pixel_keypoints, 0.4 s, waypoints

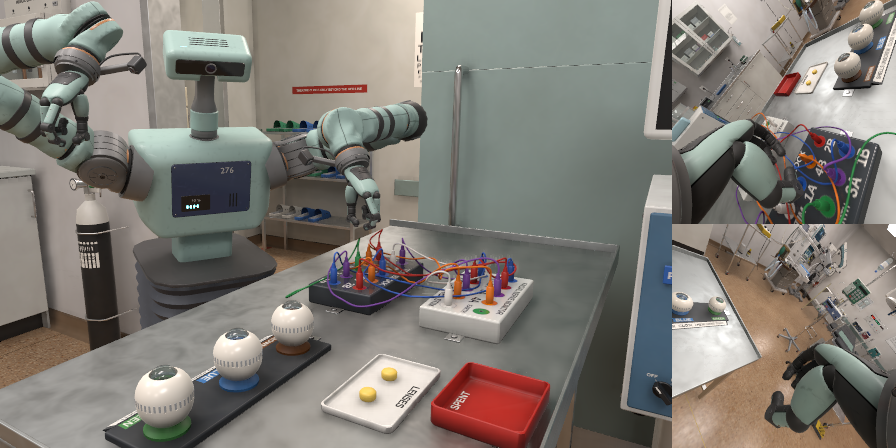R -397 -114 780, 0 98 22, -21 21 -95, 10, tips 14 23 90, 15 56 92, 5 36 62. L 47 10 946, -3 98 19, -55 -17 82, 10, tips 15 -24 90, 15 -55 92, 5 -36 62. Base. Camera 1194, 0 -98 -21

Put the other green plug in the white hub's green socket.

R225259500242384502226386497t500500500i500500500m500500500 L491405535500490563513493564t500501501i500500500m500500500 B500500500
